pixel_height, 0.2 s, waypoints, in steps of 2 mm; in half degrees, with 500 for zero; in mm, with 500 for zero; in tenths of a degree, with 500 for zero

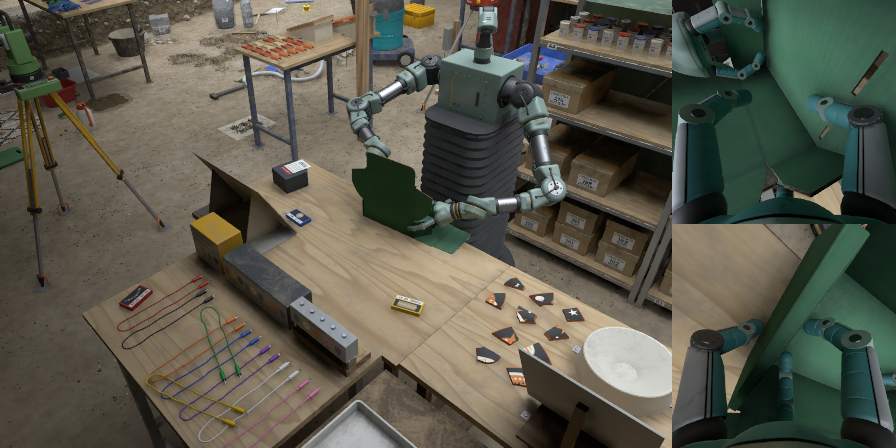R 120 1224 1752, 0 100 0, 77 0 -64, 48, tips 0 -35 147, 30 17 147, -22 16 145. L 251 1205 1626, -86 41 30, 49 83 28, 80, tips 0 37 146, 42 -24 146, -52 -27 147. Base. Camera 2030, -2 60 80, 100 4 0

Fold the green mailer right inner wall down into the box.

R376205403500500500477t500536486i500500500m499498500 L414222405499502503502t500511501i500500500m509502500 B501500500
